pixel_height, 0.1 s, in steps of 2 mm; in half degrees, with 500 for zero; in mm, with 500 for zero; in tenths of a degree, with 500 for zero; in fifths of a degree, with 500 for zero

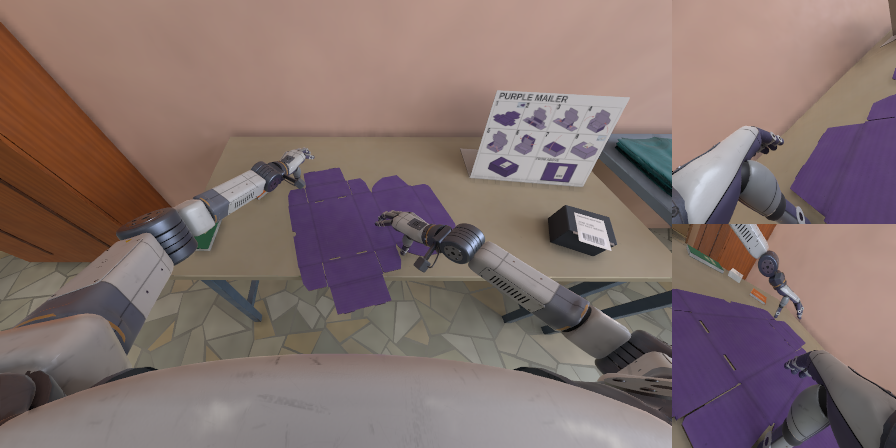R 171 590 373, -20 95 24, -60 -31 74, 96, tips 15 -12 123, 21 106 124, 4 106 125, -13 107 122, -28 104 102. L -118 578 669, 21 87 45, -36 50 -79, 96, tips 15 12 123, 21 -106 124, 4 -106 125, -13 -107 122, -28 -104 102. Base. Head 0 54. Camera 1401, 0 81 58, 100 0 0

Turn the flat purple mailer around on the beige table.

R388234405500500500500t500501501 L307171410500501500500t500499500i500500500m500500500r500501500l500500500 E499500
